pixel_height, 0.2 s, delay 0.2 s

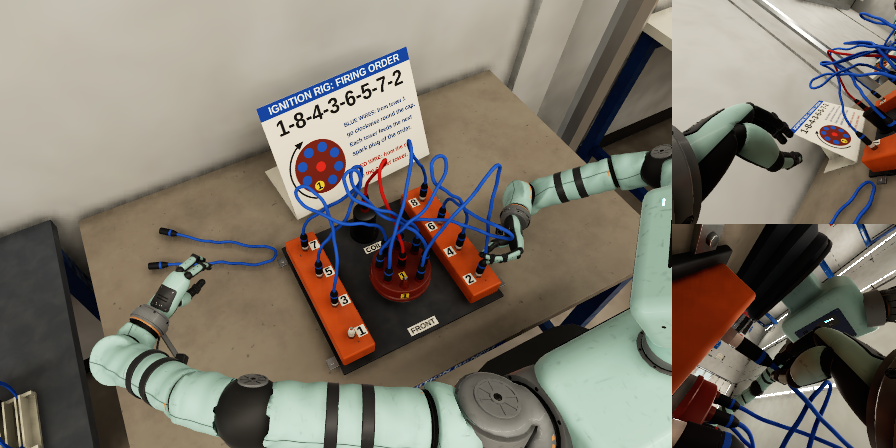R 293 922 538, -90 -5 -44, 44 -20 -88, 0, tips 11 32 105, 21 43 106, 4 43 106. L -273 811 443, 30 66 69, -30 75 -59, 22, tips 13 -22 105, 20 -57 105, 5 -57 105. Base. Camera 1052, -2 83 56, 100 3 0

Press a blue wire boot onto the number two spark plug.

R486255131501500499500t503521492i496489495m501489494 L201273240500500500500t500500500i500500500m500500500
